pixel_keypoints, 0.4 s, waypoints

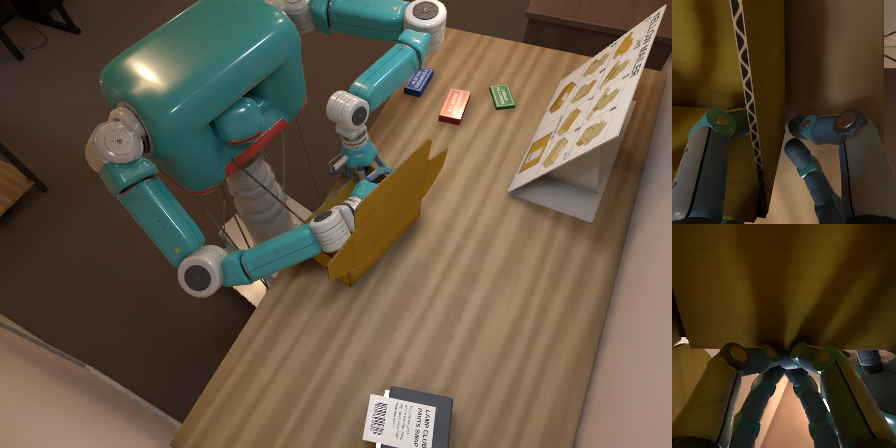R 136 -104 1054, 69 -55 47, -51 -83 -22, 2, tips 0 -7 122, 3 0 120, 0 8 122, -7 0 121. L 73 -110 1147, 22 60 76, -97 14 17, 24, tips 0 14 119, 16 0 119, 0 -23 121, -10 0 117. Base. Camera 939, -12 -54 -83

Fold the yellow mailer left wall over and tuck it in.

R525477512560440512558432513t500504498i495500498m500490495r508500496 L520377501524432500534430502t500499501i497500500m500510497r500500500 B500500500
